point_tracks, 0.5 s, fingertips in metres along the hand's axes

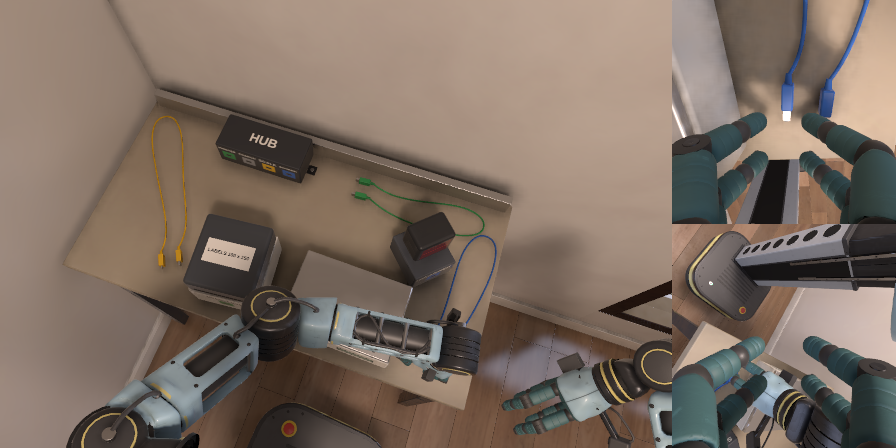R 295 298 778, -66 50 56, -65 -2 -76, 29, tips 19 -23 131, 19 23 131, -19 23 131, -19 -23 131. L 173 273 995, -11 32 94, 88 46 -6, 27, tips 19 21 131, 19 -21 131, -19 -21 130, -19 21 131. Base. Camera 1084, 0 -37 -93
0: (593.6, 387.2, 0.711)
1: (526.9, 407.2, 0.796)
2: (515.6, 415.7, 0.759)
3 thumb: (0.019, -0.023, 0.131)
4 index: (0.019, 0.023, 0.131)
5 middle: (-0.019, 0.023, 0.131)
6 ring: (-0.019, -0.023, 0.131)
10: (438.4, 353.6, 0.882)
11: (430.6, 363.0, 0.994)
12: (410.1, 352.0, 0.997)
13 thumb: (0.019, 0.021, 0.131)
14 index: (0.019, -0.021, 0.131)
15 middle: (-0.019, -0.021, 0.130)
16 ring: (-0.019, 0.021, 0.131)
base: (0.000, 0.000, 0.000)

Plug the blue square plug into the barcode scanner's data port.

0: (593.6, 387.1, 0.711)
1: (526.9, 407.0, 0.796)
2: (515.5, 415.5, 0.759)
4 index: (0.019, 0.022, 0.130)
10: (431.5, 355.5, 0.924)
11: (425.6, 365.0, 1.034)
12: (407.4, 355.5, 1.038)
13 thumb: (0.019, 0.020, 0.131)
14 index: (0.019, -0.019, 0.131)
15 middle: (-0.019, -0.020, 0.131)
16 ring: (-0.019, 0.019, 0.131)
